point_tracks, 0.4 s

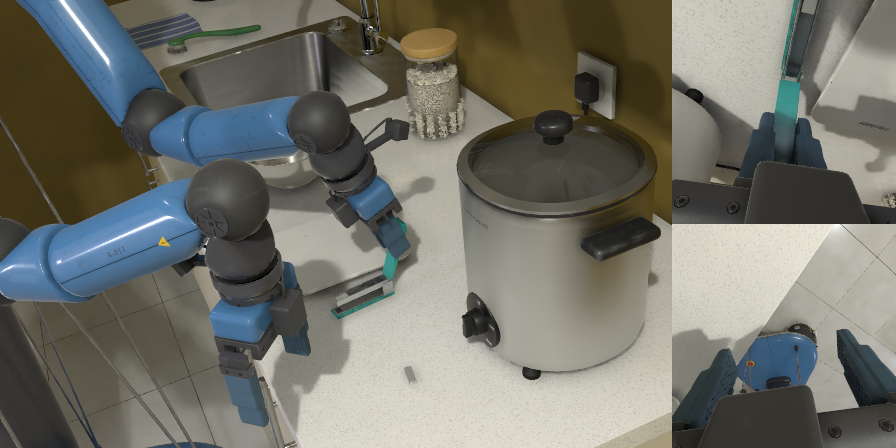R -63 161 860, 15 82 55, -38 56 -73, 94. L 77 23 1115, 44 65 62, -45 -44 78, 20. Camera 726, -15 -82 -55
0: (251.1, 287.7, 0.793)
1: (297.5, 340.0, 0.901)
2: (250.1, 416.0, 0.818)
10: (354.5, 180.0, 1.040)
11: (384.4, 233.2, 1.130)
12: (399.1, 246.5, 1.099)

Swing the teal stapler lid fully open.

0: (251.4, 287.7, 0.794)
1: (297.7, 340.0, 0.901)
2: (250.3, 415.9, 0.818)
10: (387.3, 166.6, 1.053)
11: (397.9, 236.3, 1.130)
12: (405.4, 242.9, 1.114)
